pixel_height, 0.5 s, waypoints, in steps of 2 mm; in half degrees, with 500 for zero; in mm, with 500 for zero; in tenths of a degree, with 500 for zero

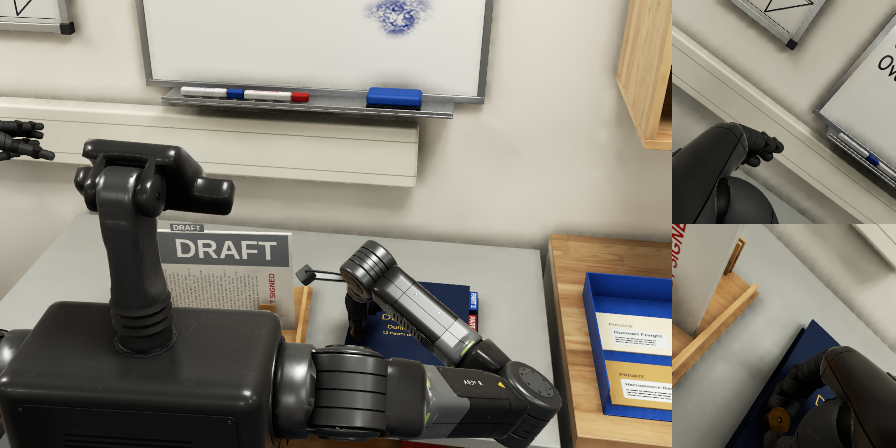R 35 894 1160, -1 100 -1, 3 1 100, 17, tips 15 31 124, 24 63 126, 6 63 125, -10 40 58, -21 40 53. L -508 571 1264, 85 30 43, 44 1 -90, 96, tips 15 12 123, 21 -106 124, 4 -106 125, -13 -107 122, -28 -104 102. Base. Camera 1823, 0 50 86, 100 1 0

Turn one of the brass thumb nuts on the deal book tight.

R357327465500461499506t500498500i500504500m500504500r501500502l500499501 L041141626500500500500 B500500500
